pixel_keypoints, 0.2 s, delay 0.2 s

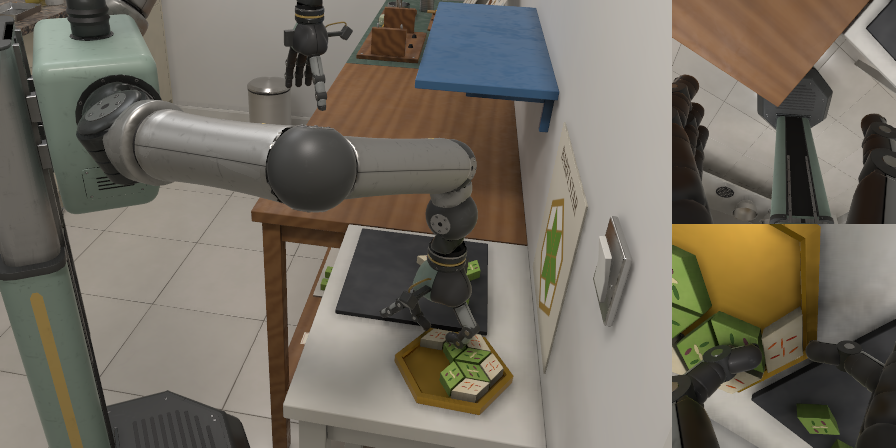R 171 186 1078, -1 86 51, -72 -36 59, 33, tips 0 -26 129, 23 97 134, 0 24 131, -23 98 133. L -57 -285 1373, -2 85 52, 37 49 -79, 126, tips 0 76 145, 23 -74 147, 0 -74 147, -23 -74 147. Base. Camera 741, 2 -86 -52

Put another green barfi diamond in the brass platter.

R613549509621646509591627508t500500500i500503497m500500500r500503497 L473216500485318500462285500 B500500500
